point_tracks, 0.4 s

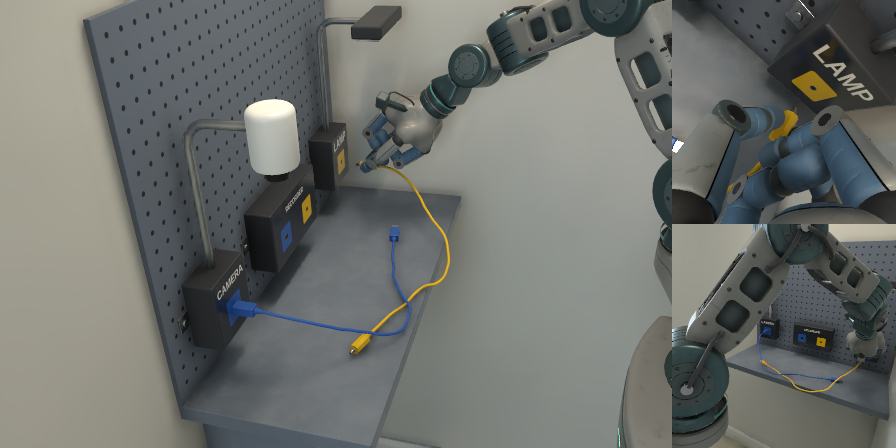R 64 -114 1261, -61 53 58, 35 -48 80, 10, tips 0 -12 159, -14 0 131, 0 16 160, 23 0 97. Base. Camera 1464, -7 -86 -50
0: (415.2, 119.6, 1.191)
1: (367.8, 163.7, 1.249)
2: (372.8, 157.0, 1.273)
3: (0.000, -0.012, 0.159)
4: (-0.014, 0.000, 0.131)
5: (0.000, 0.016, 0.160)
6: (0.023, 0.000, 0.097)
base: (0.000, 0.000, 0.000)

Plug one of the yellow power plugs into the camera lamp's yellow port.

0: (408.2, 118.6, 1.201)
1: (362.4, 161.0, 1.264)
2: (365.9, 156.6, 1.280)
3: (0.000, -0.005, 0.156)
4: (-0.017, 0.000, 0.128)
5: (0.000, 0.006, 0.155)
6: (0.023, 0.000, 0.099)
